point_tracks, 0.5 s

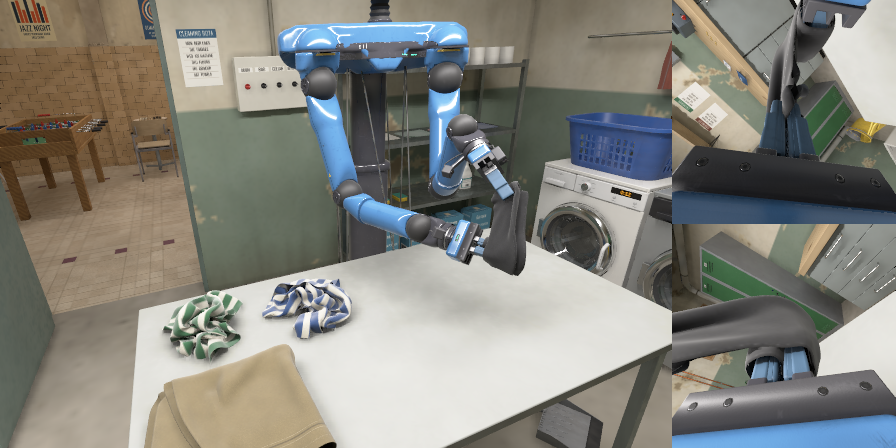R 386 71 897, 73 27 -63, -42 90 -11, 8. L 398 -68 909, 31 81 -50, 57 26 78, 7. Base. Camera 1476, -3 -92 -39
0: (454.9, 238.5, 0.973)
1: (505.5, 248.1, 0.899)
2: (500.9, 259.3, 0.896)
10: (480.5, 156.4, 0.969)
11: (507.5, 195.5, 0.920)
12: (504.7, 191.7, 0.899)
base: (0.000, 0.000, 0.000)

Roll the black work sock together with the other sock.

0: (454.5, 238.9, 0.973)
1: (504.3, 249.4, 0.898)
2: (501.3, 257.7, 0.897)
10: (480.3, 158.5, 0.976)
11: (507.1, 196.7, 0.923)
12: (504.7, 192.9, 0.903)
